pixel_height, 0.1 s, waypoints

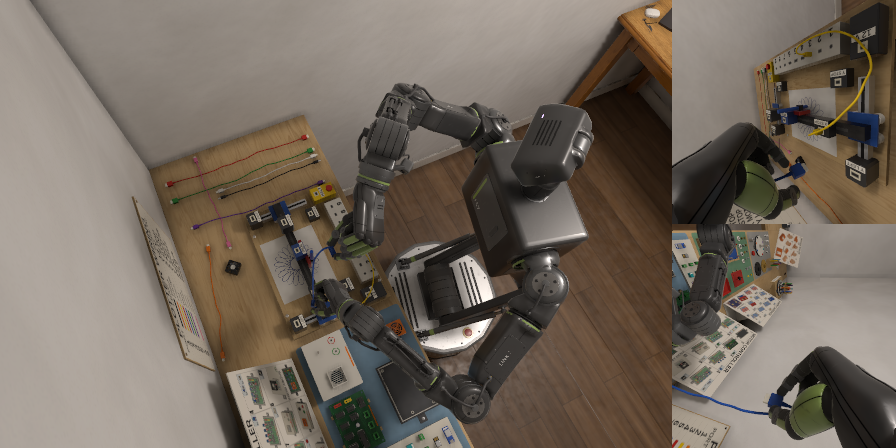R 28 820 288, -70 64 -33, 42 0 -91, 6, tips 16 31 124, 16 59 126, 7 45 64, -10 43 57, -21 41 52. L -15 1220 278, -71 71 -7, -10 -20 -98, 13, tips 15 -27 124, 15 -67 126, 6 -43 74, -10 -41 66, -22 -40 60. Base. Camera 1424, 3 92 38, 100 -3 0

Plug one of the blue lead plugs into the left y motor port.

R336249604500500500494t501508498i501492497m500500499r501500500l500499499 L313300203501501502501t500500500i501500500m500500500r500500500l500500500 B500500500
